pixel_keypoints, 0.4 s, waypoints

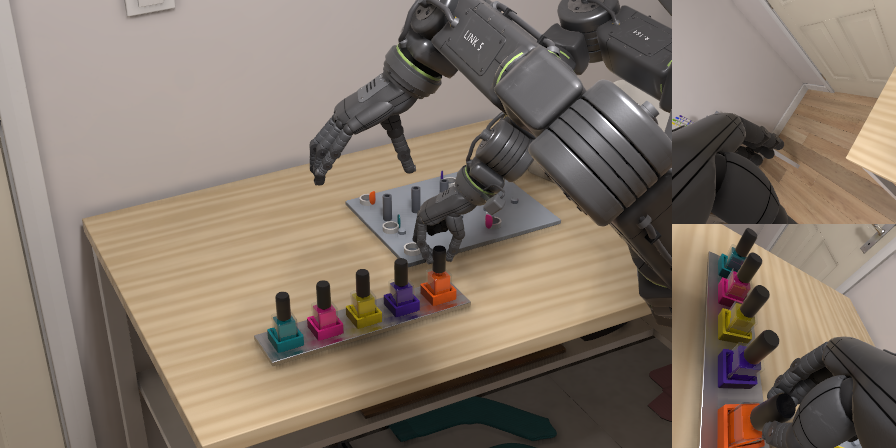R 157 47 1703, 5 87 50, -97 -7 23, 12, tips 11 26 104, 20 52 106, 5 49 104, -9 35 48, -18 35 43. L 32 -64 1254, 4 86 50, 100 -4 -1, 81, tips 13 10 103, 18 -89 104, 3 -90 105, -11 -90 102, -24 -88 86. Base. Camera 993, -4 -86 -51

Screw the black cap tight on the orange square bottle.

R601441499613545501588544499t500497500i500503500m500503500r500500500l501499500 L523266499
